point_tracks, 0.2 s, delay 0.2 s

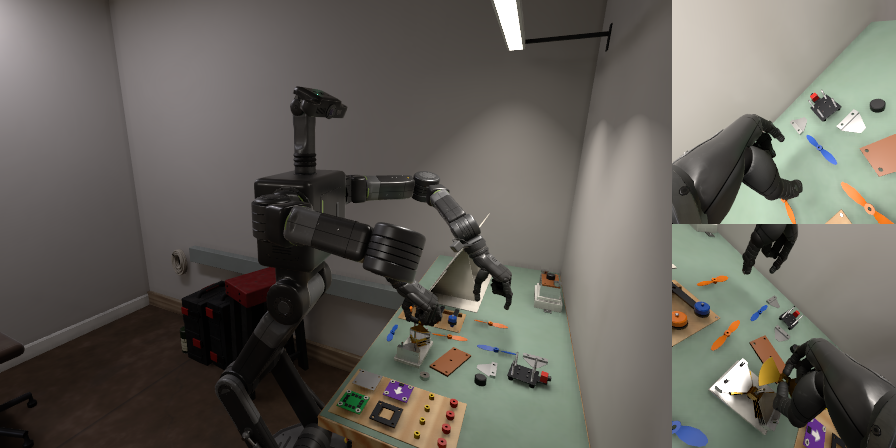R 232 277 978, 0 97 26, 93 10 -35, 3, tips 18 34 106, 18 59 108, 6 45 62, -10 42 56, -22 42 51. L 451 222 1042, 0 97 26, -77 -16 62, 44, tips 15 -6 124, 15 -87 126, 6 -44 74, -10 -40 66, -21 -39 59. Base. Camera 1463, 0 -97 -25
0: (423.3, 284.4, 0.947)
1: (416.1, 324.3, 0.982)
2: (424.7, 326.0, 0.974)
3: (0.018, 0.034, 0.106)
4: (0.018, 0.059, 0.108)
5: (0.006, 0.045, 0.062)
6: (-0.010, 0.042, 0.056)
7: (-0.022, 0.042, 0.051)
10: (495.9, 260.9, 1.012)
11: (480.0, 296.7, 1.062)
12: (502.8, 303.3, 1.023)
13: (0.015, -0.006, 0.124)
14: (0.015, -0.087, 0.126)
15: (0.006, -0.044, 0.074)
16: (-0.010, -0.040, 0.066)
17: (-0.021, -0.039, 0.059)
base: (0.000, 0.000, 0.000)

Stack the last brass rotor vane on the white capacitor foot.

0: (416.8, 288.2, 0.973)
1: (410.9, 327.0, 1.008)
2: (417.9, 329.0, 0.998)
3: (0.018, 0.038, 0.103)
4: (0.019, 0.053, 0.105)
5: (0.006, 0.044, 0.063)
6: (-0.011, 0.042, 0.056)
7: (-0.021, 0.042, 0.051)
10: (495.7, 260.9, 1.012)
11: (479.9, 296.8, 1.062)
12: (502.6, 303.3, 1.023)
16: (-0.010, -0.040, 0.065)
